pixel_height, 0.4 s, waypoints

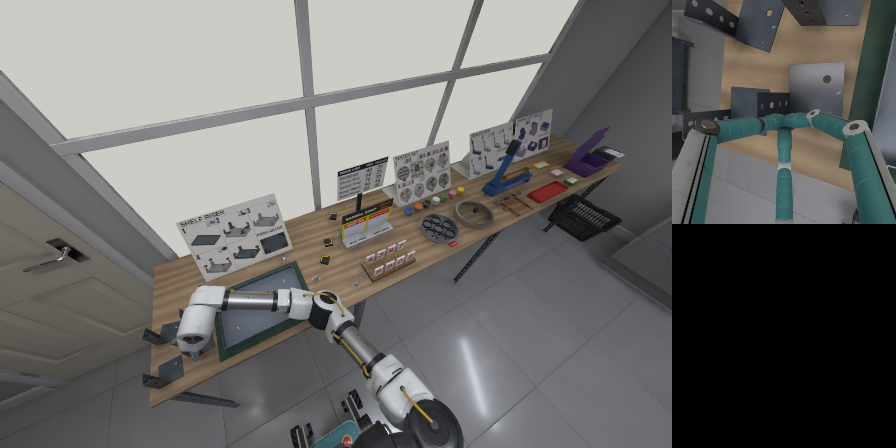R -505 878 189, -47 88 -1, 88 47 3, 0, tips 0 -5 199, 4 2 199, -7 5 199. Base. Camera 957, 0 75 66, 100 0 0

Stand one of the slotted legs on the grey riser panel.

R184345121501500501520t500518492i479488488m524486488 B500500500
